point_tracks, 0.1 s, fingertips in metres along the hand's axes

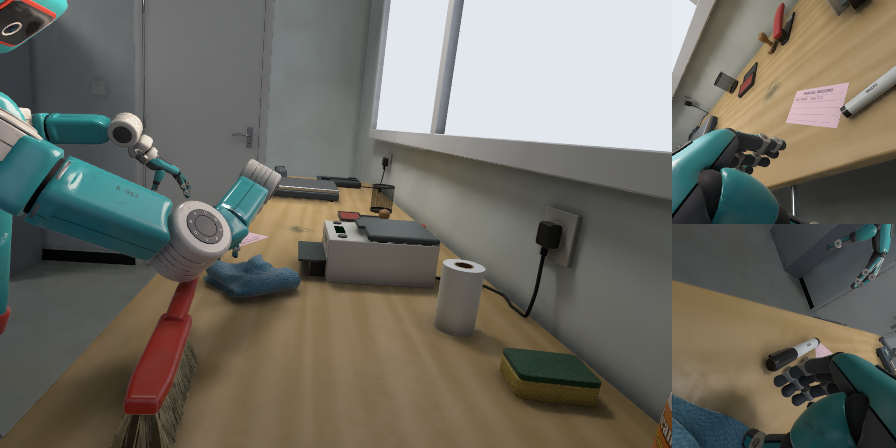R -199 47 795, -10 97 23, -59 -25 77, 34, tips 10 9 82, 14 53 83, 3 53 83, -8 53 80, -19 54 72. L -372 -64 945, -5 96 26, -81 11 -58, 63, tips 10 8 81, 14 -68 82, 3 -70 83, -9 -70 81, -18 -67 68. Camera 287, 9 -97 -22
0: (232.4, 185.4, 0.767)
1: (235.2, 252.5, 0.774)
2: (223.9, 244.0, 0.816)
3 thumb: (0.010, 0.009, 0.082)
4 index: (0.014, 0.053, 0.083)
5 middle: (0.003, 0.053, 0.083)
6 ring: (-0.008, 0.053, 0.080)
7 little: (-0.019, 0.054, 0.072)
10: (166.2, 140.3, 0.914)
11: (149.4, 196.0, 0.921)
12: (187.9, 193.2, 0.970)
13 thumb: (0.010, 0.008, 0.081)
14 index: (0.014, -0.068, 0.082)
15 middle: (0.003, -0.070, 0.083)
16 ring: (-0.009, -0.070, 0.081)
17 little: (-0.018, -0.067, 0.068)

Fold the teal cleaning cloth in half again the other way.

0: (233.5, 170.6, 0.759)
1: (235.1, 238.4, 0.770)
2: (223.8, 229.6, 0.811)
6 ring: (-0.008, 0.052, 0.080)
10: (166.4, 140.3, 0.914)
11: (149.5, 196.0, 0.921)
12: (188.0, 193.2, 0.970)
13 thumb: (0.010, 0.007, 0.081)
14 index: (0.014, -0.070, 0.082)
16 ring: (-0.008, -0.070, 0.080)
